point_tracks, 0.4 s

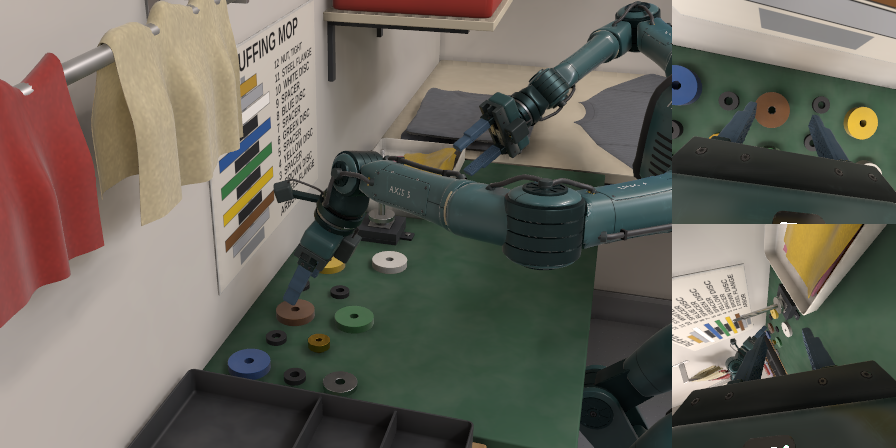R 237 -122 1560, -76 62 -19, 41 68 60, 50. L -49 86 1287, -39 74 54, 35 -43 83, 74. Base. Camera 700, -1 -90 -44
0: (513.2, 116.2, 1.583)
1: (459.5, 141.5, 1.538)
2: (471.8, 169.9, 1.581)
10: (333.1, 220.7, 1.221)
11: (313.7, 265.9, 1.326)
12: (289.6, 296.2, 1.248)
base: (0.000, 0.000, 0.000)

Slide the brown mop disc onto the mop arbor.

0: (513.2, 116.2, 1.583)
1: (459.4, 141.4, 1.538)
2: (471.7, 169.9, 1.581)
10: (323.7, 226.2, 1.214)
11: (302.7, 271.7, 1.317)
12: (280.6, 302.9, 1.238)
